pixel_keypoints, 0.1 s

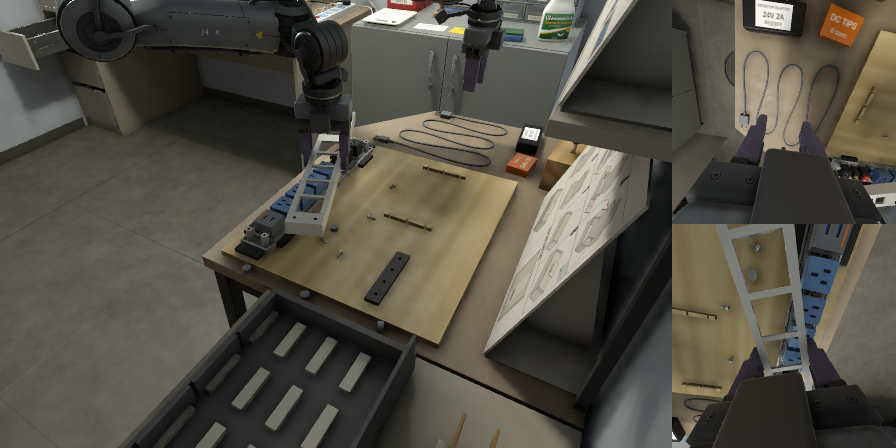R -19 -122 844, 3 77 63, -99 -8 14, 60. L 309 -321 1003, 3 78 63, -51 55 -66, 47. Base. Camera 531, -3 -78 -63

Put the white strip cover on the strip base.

R477313517498407508465396522 L645202500
